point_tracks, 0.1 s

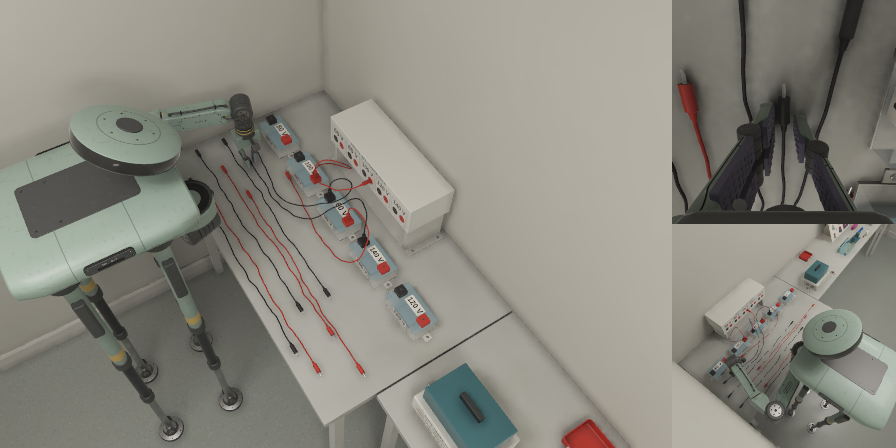R -300 -227 2156, 0 57 82, 85 -44 30, 18. Base. Camera 1669, 0 -57 -82
0: (244.9, 134.3, 2.057)
1: (244.2, 160.2, 2.150)
2: (253.9, 155.8, 2.162)
base: (0.000, 0.000, 0.000)

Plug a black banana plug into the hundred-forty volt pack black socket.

0: (245.1, 136.0, 2.063)
1: (244.5, 161.7, 2.156)
2: (254.2, 157.2, 2.168)
